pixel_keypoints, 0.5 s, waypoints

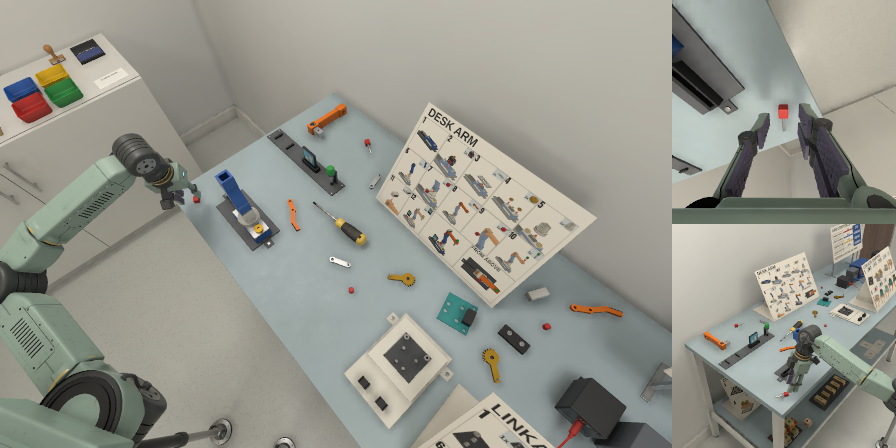R -424 -85 922, 0 25 97, -98 19 -5, 36. Base. Camera 795, -5 -50 -86

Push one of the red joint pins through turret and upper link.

R339443543368462538349467538 B500500500
